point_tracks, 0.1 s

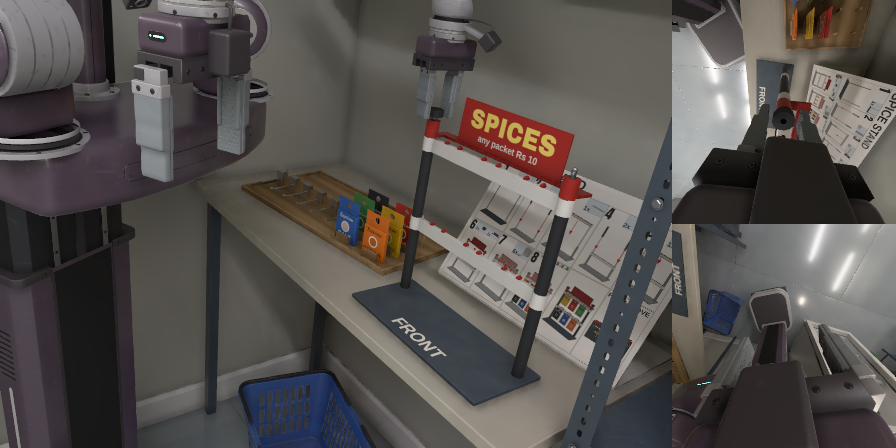R -130 -68 563, -9 91 41, -47 33 -82, 94. L 174 -200 1054, -11 91 41, 87 -11 47, 41. Base. Camera 601, 10 -91 -41
0: (196.0, 16.4, 0.514)
1: (233.2, 137.8, 0.610)
2: (152.5, 165.5, 0.516)
10: (446.8, 38.8, 1.005)
11: (448.0, 109.0, 1.068)
12: (420.4, 109.7, 1.040)
base: (0.000, 0.000, 0.000)

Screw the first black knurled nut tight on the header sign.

0: (196.2, 16.4, 0.514)
1: (233.4, 137.8, 0.610)
2: (152.8, 165.5, 0.517)
10: (447.0, 38.7, 1.006)
11: (439.3, 109.1, 1.060)
12: (429.8, 109.3, 1.050)
